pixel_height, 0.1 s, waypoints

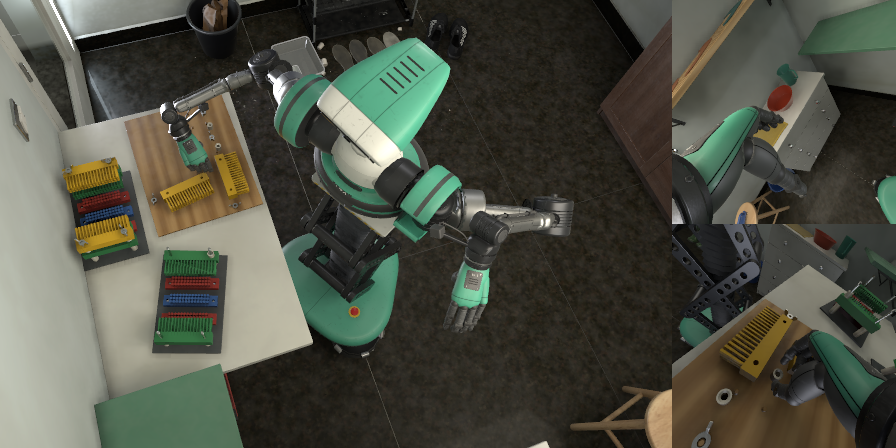R -306 1722 982, 19 98 10, 47 0 -88, 17, tips 15 24 124, 16 69 125, 6 43 74, -10 40 66, -21 39 60. L 357 1284 392, -1 100 -1, 19 1 98, 96, tips 15 12 123, 21 -106 124, 4 -106 125, -13 -107 122, -28 -104 102. Base. Camera 1766, 6 91 41, 100 -7 0

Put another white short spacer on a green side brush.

R207166024500501500500t500500500i500500500m500500500r500500500l500501499 L451301481 B500500500
